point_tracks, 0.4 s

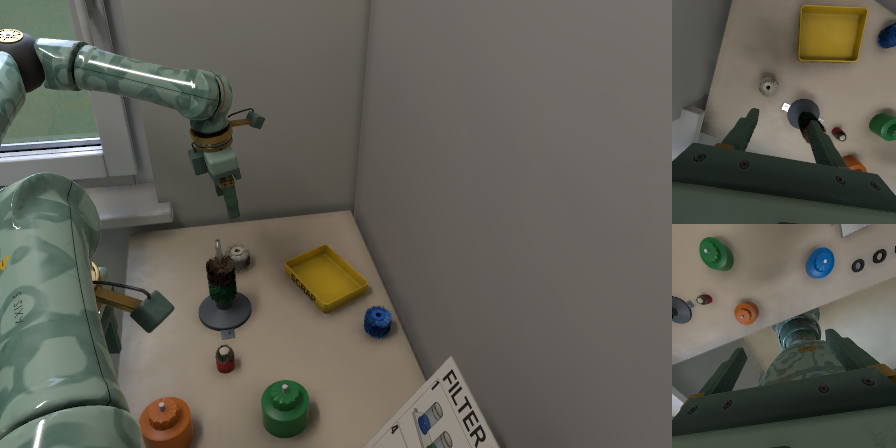R -246 169 558, -5 79 61, 8 61 -79, 110. L -199 -44 1003, 6 77 64, 42 56 -71, 68. Base. Camera 786, 5 -79 -61
0: (64.4, 306.4, 0.485)
1: (109.9, 339.3, 0.609)
2: (75.1, 448.4, 0.507)
10: (213.2, 142.5, 0.926)
11: (233.2, 212.1, 0.972)
12: (219.6, 186.6, 1.034)
base: (0.000, 0.000, 0.000)

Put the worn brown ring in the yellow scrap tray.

0: (64.3, 306.5, 0.485)
1: (110.0, 339.3, 0.609)
2: (75.2, 448.6, 0.506)
10: (196.2, 171.3, 0.860)
11: (225.5, 241.6, 0.910)
12: (208.4, 213.7, 0.970)
